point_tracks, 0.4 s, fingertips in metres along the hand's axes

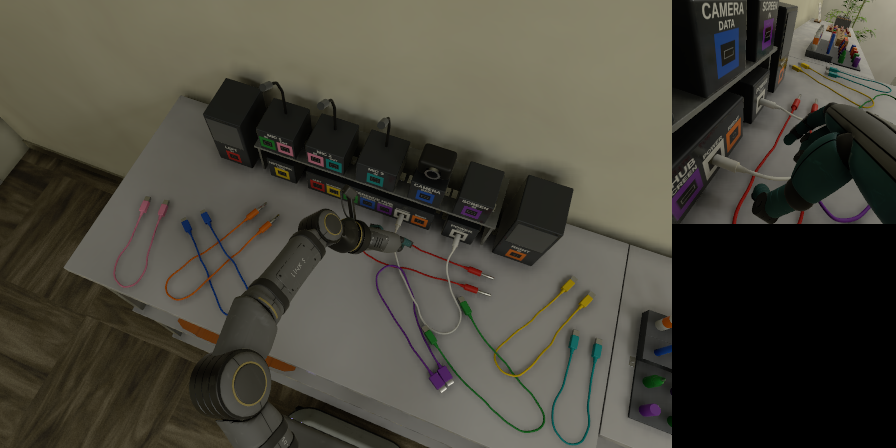R 119 23 1016, 25 -10 96, 90 40 -19, 34, tips 14 9 100, 12 74 102, 5 36 62. Base. Camera 1000, -1 -42 -91
0: (382.5, 241.6, 0.900)
1: (379.6, 228.8, 1.021)
2: (403.1, 239.1, 1.011)
3 thumb: (0.014, 0.009, 0.100)
4 index: (0.012, 0.074, 0.102)
5 middle: (0.005, 0.036, 0.062)
base: (0.000, 0.000, 0.000)

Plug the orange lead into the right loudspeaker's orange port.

0: (382.5, 241.6, 0.900)
1: (373.9, 226.3, 1.024)
2: (409.0, 241.8, 1.008)
3 thumb: (0.013, -0.011, 0.103)
4 index: (0.012, 0.089, 0.104)
5 middle: (0.005, 0.037, 0.062)
